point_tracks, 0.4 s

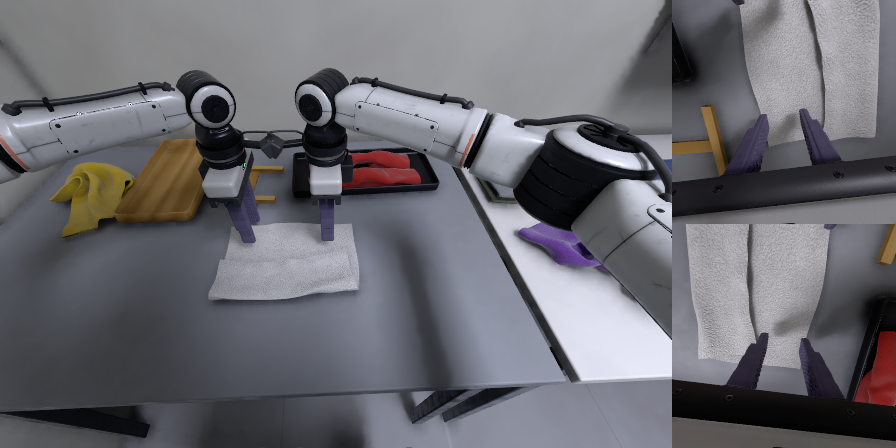R -17 2 565, 0 67 74, -4 -74 67, 46. L -175 6 562, 0 67 75, 3 74 -67, 46. Base. Head 0 48. Camera 466, 0 -67 -74
0: (325.1, 177.7, 0.476)
1: (326.8, 236.1, 0.543)
2: (326.3, 212.3, 0.587)
10: (233.6, 179.8, 0.473)
11: (246.9, 238.3, 0.540)
12: (252.5, 214.2, 0.584)
base: (0.000, 0.000, 0.000)
head: (-0.001, 0.839)

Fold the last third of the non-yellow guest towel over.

0: (326.2, 181.3, 0.488)
1: (327.7, 238.0, 0.556)
2: (327.2, 214.5, 0.600)
10: (234.9, 183.2, 0.485)
11: (247.7, 240.0, 0.553)
12: (253.1, 216.3, 0.596)
